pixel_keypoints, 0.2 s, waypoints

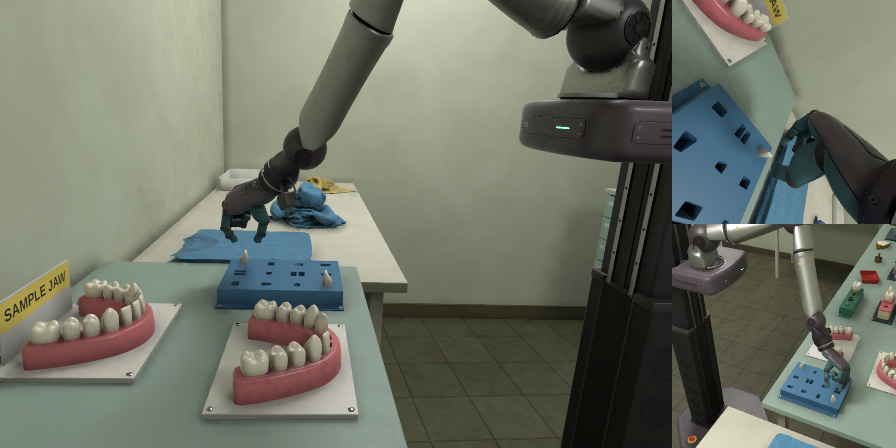R -181 27 930, -7 73 68, -100 -2 -8, 18, tips 14 24 124, 15 70 125, 6 44 74, -10 40 66, -21 39 60. Base. Camera 352, 4 -97 -24

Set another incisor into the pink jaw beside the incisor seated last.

R403469521415537519400536520t500499500i499500500m500499500r500500500l500500500 B500500500
